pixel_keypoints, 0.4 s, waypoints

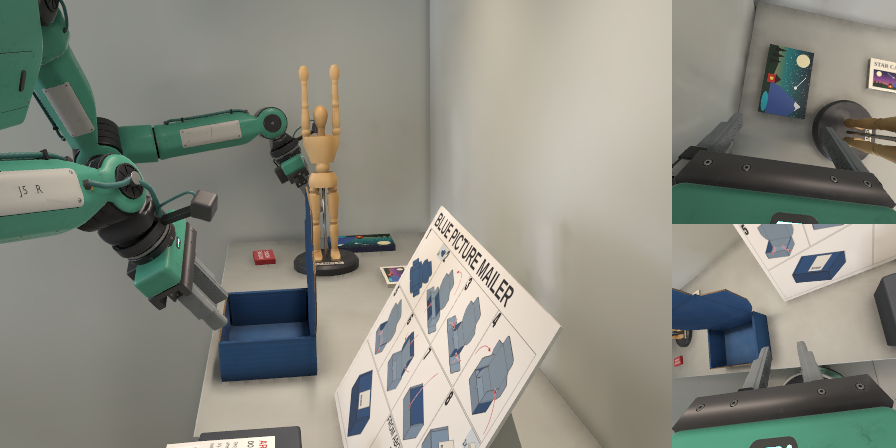R -149 101 937, 50 65 57, 9 62 -78, 36. L -45 -50 1736, 49 84 24, 6 24 -97, 110. Base. Camera 1266, -3 -97 -25

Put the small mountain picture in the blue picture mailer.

R318529500380598500379645500 L476405504503481504499463504 B500500500
